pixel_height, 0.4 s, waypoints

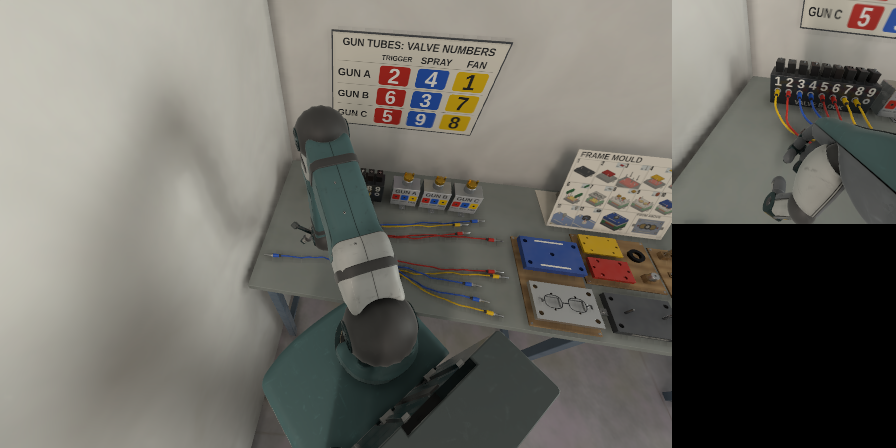R -105 875 564, -54 84 9, 40 17 90, 12, tips 18 28 106, 18 66 108, 7 43 74. Base. Head -37 55. Camera 953, 0 82 57, 100 0 0

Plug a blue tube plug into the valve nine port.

R280251033518456490501t500499500i500500500m500500500 B500500500
